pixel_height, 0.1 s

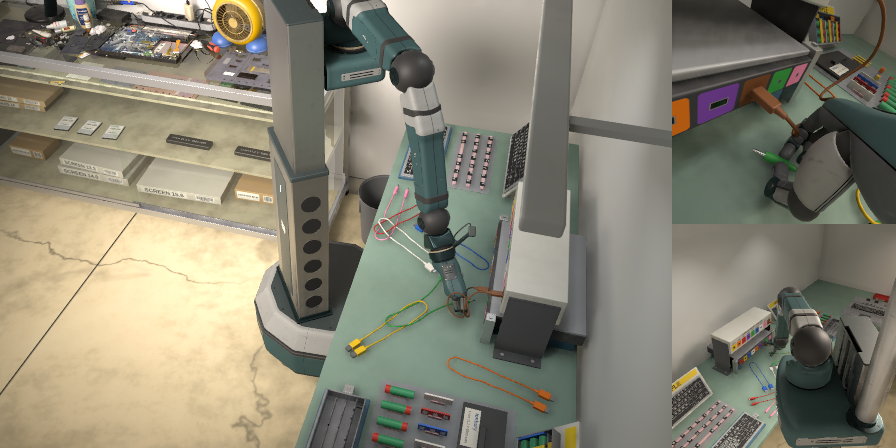R 324 1258 1020, 30 96 1, 4 0 -100, 0, tips 18 35 106, 19 54 108, 6 44 68. Base. Camera 1255, 0 69 72, 100 0 0

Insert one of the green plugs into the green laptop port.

R460304000500503497500t500506497i501494497m500500498
